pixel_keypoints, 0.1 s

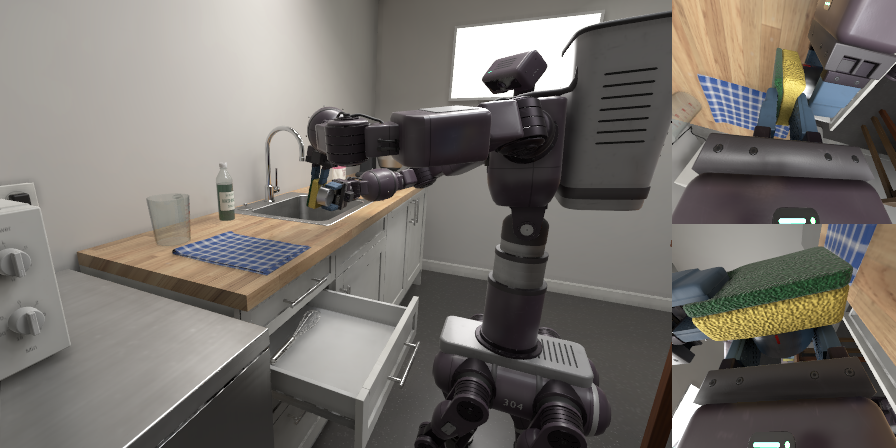R -20 -87 1142, -43 23 -87, -17 93 33, 61. L -55 -147 1143, -17 93 32, 89 29 -35, 19. Camera 643, 1 -96 -26

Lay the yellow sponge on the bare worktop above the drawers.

R508451500495443501491474499 L489371497486428498479425495
